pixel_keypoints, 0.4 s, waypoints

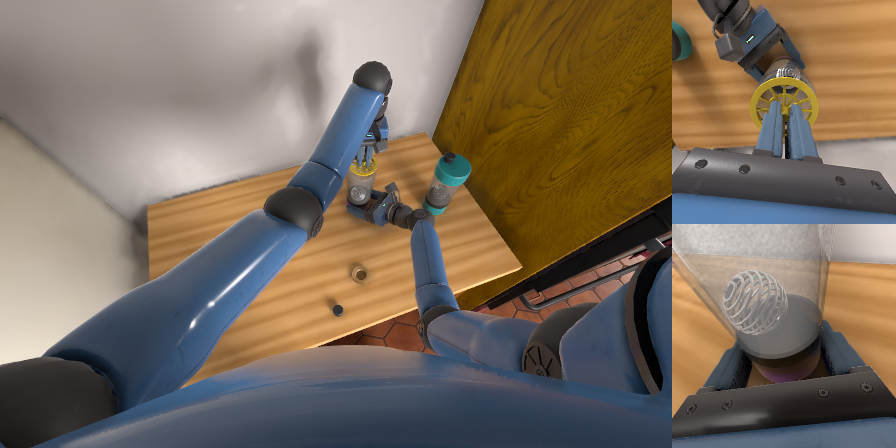R 73 -75 935, -74 -31 60, 61 -69 39, 74. L 73 -172 768, 0 50 86, -100 6 -3, 10. Base. Camera 795, 0 -50 -87

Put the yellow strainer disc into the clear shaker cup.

R552481501514478503528452499 L529351507522405506530405506
